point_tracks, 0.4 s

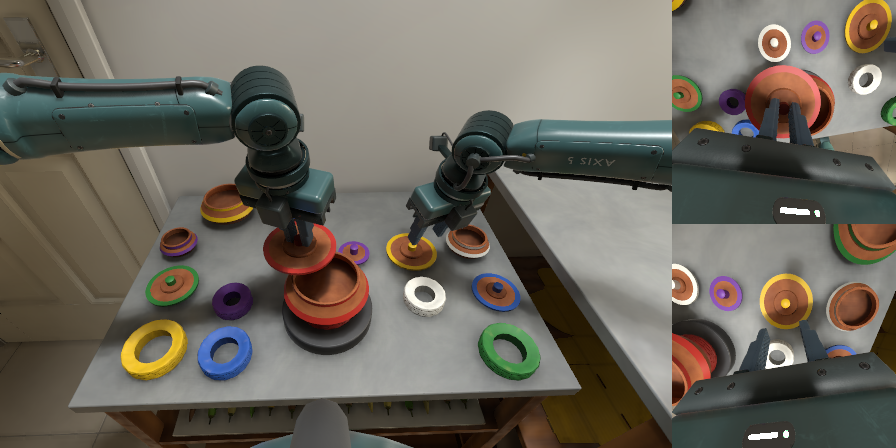R 160 16 579, -10 56 82, 92 -27 30, 42. L -54 16 479, 7 60 80, 94 24 -26, 15. Base. Camera 493, 0 -74 -67
0: (453.4, 188.0, 0.480)
1: (411.0, 236.9, 0.569)
2: (440.6, 227.1, 0.588)
10: (281.6, 175.0, 0.383)
11: (308.9, 236.7, 0.474)
12: (287.0, 230.8, 0.483)
base: (0.000, 0.000, 0.000)

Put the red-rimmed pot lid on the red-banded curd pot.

0: (435.9, 187.5, 0.532)
1: (401.0, 235.4, 0.618)
2: (428.2, 226.1, 0.637)
10: (313.9, 195.6, 0.367)
11: (331.0, 254.1, 0.460)
12: (317.6, 250.3, 0.466)
